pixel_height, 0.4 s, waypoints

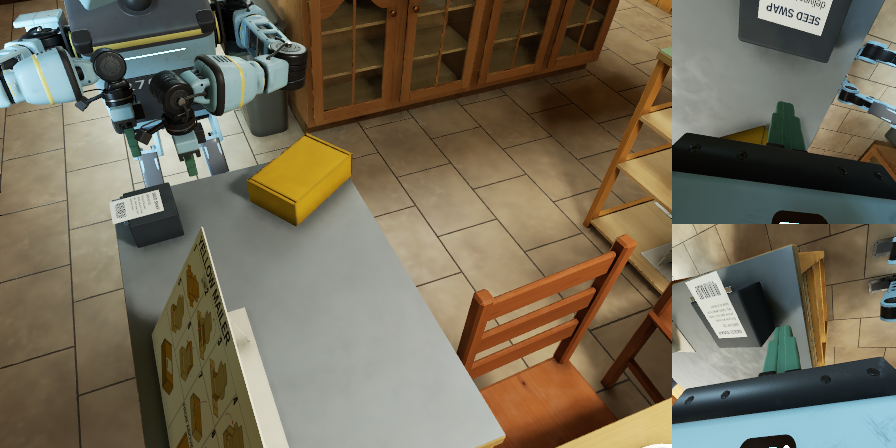R -493 820 1037, 12 95 -30, -33 32 89, 0. L -342 817 963, 0 100 0, -38 0 92, 0. Base. Camera 946, -1 72 69, 100 1 0

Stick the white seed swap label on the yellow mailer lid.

R121166124550536488530 L191169128 B500500500
